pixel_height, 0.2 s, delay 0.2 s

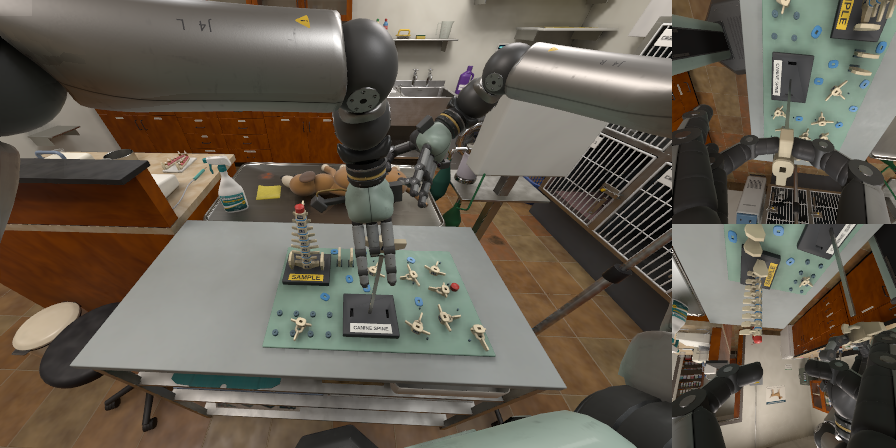R 128 268 459, -72 64 -28, 36 0 -93, 40, tips 0 -30 129, 23 96 135, 0 28 130, -23 96 135. L 73 326 299, 17 98 -6, 4 6 100, 7, tips 0 15 128, 23 -81 144, 0 -10 130, -23 -81 144. Base. Camera 636, 0 67 74, 100 0 0

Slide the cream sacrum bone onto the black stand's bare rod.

R390176368500500500501t500500500i500504496m500500501r500504496 L372247301500500496493t500495498i500500500m500509495r500500500 B500500500
